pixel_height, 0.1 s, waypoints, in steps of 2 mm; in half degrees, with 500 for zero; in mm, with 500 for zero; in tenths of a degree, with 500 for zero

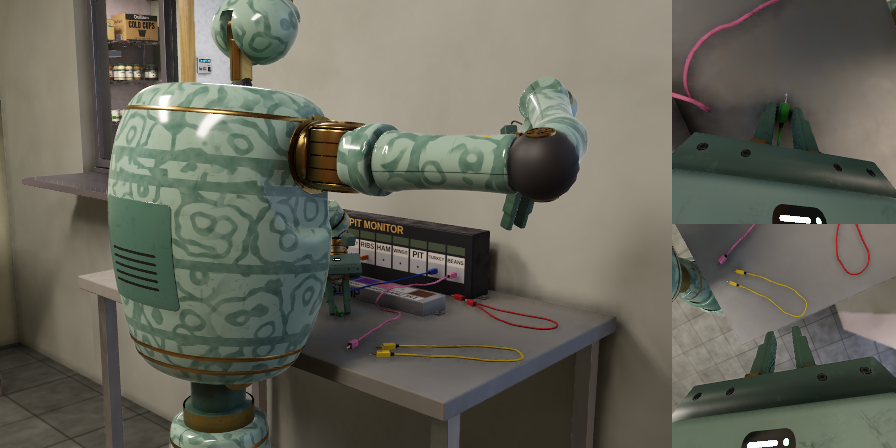R 309 226 1292, -17 96 24, 83 1 56, 23. L 8 476 1600, 10 87 -49, -98 0 -20, 23. Base. Camera 1311, 0 18 98, 100 0 0

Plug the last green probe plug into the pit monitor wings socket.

R513220542500500500500 L339309416501499500477 B500499500
